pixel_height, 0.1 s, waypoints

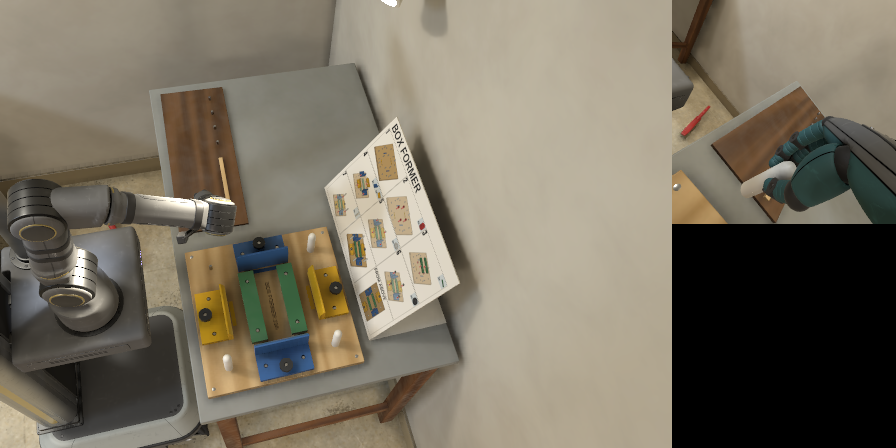R -176 1242 673, 1 100 1, -35 -1 94, 10, tips 13 29 104, 20 51 105, 5 52 105. Base. Camera 1375, 8 88 47, 100 -9 0

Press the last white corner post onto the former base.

R208243124499488501490t501515494i499494498m500493497 B500500500
